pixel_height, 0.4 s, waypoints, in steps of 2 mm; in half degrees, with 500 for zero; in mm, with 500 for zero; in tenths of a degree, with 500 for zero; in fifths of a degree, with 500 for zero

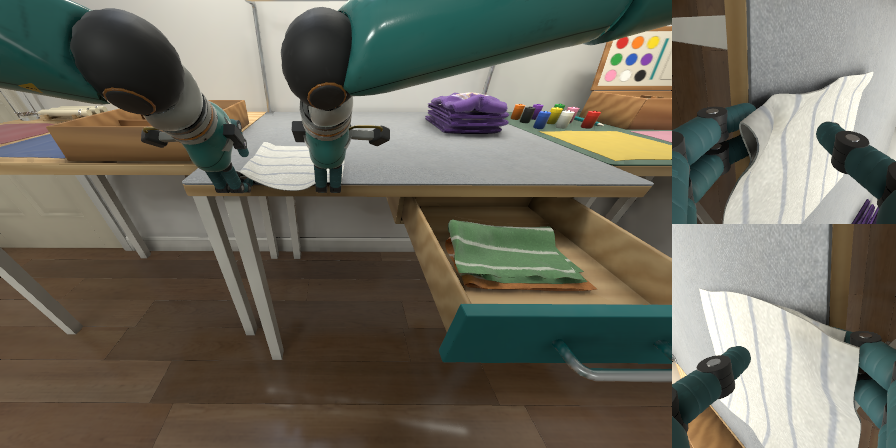R -12 166 423, 0 68 73, -1 73 -68, 46, tips 0 -32 145, 12 32 146, -12 32 146. L -170 165 415, 0 67 74, 1 -74 67, 40, tips 0 31 146, 12 -26 147, -12 -26 147. Base. Head 0 35. Camera 977, 0 57 82, 100 0 0

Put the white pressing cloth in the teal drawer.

R329169403501500500488t500506500i500494500m500494500 L241170403500500500484t500490500i500508500m500508500 B500500500
